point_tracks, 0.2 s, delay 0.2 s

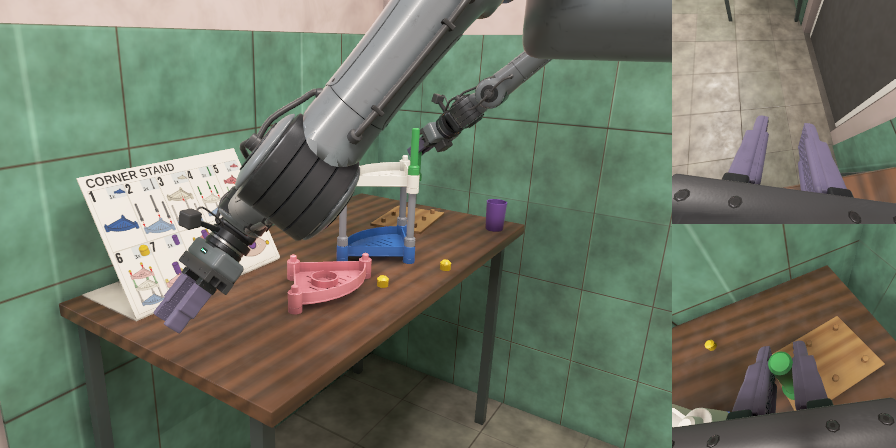R 225 -205 1571, -50 38 78, 78 -18 60, 20. L -248 139 839, -58 79 -20, -61 -25 75, 32. Base. Camera 1245, 1 -95 -31
0: (443.2, 128.2, 1.478)
1: (410.2, 150.8, 1.559)
2: (420.2, 149.3, 1.583)
10: (219.4, 251.8, 0.864)
11: (163.4, 309.6, 0.859)
12: (176.8, 322.6, 0.820)
base: (0.000, 0.000, 0.000)

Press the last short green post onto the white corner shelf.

0: (440.2, 97.0, 1.413)
1: (408.6, 121.8, 1.500)
2: (413.8, 121.3, 1.512)
10: (219.2, 251.7, 0.864)
11: (163.2, 309.5, 0.859)
12: (176.6, 322.5, 0.820)
